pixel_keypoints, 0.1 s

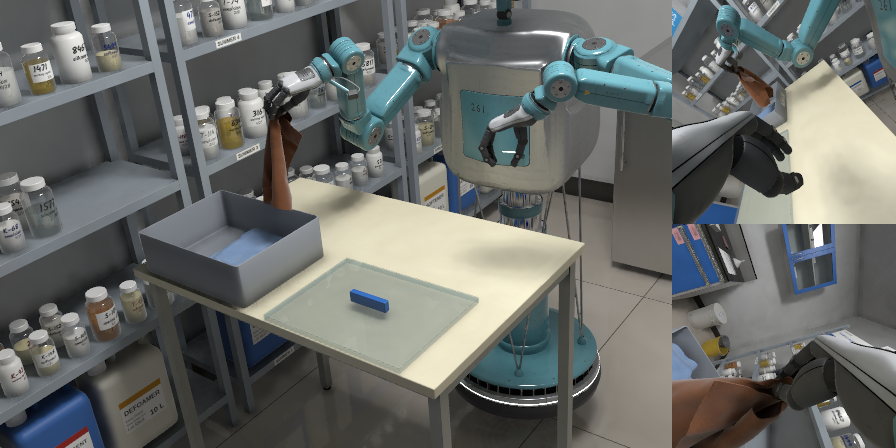R -146 -261 1873, -58 68 44, -63 -3 -78, 0, tips 15 43 122, 19 55 125, 3 52 123. L 376 -144 1763, 3 88 47, 94 13 -32, 30, tips 15 -24 125, 21 -69 126, 4 -69 126. Base. Camera 953, -12 -89 -44

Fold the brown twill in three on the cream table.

R464280497437338497431335497t504522489i501482492m501495498 L669327500678405500652401501t499499500i500500500m500501500 B500500500
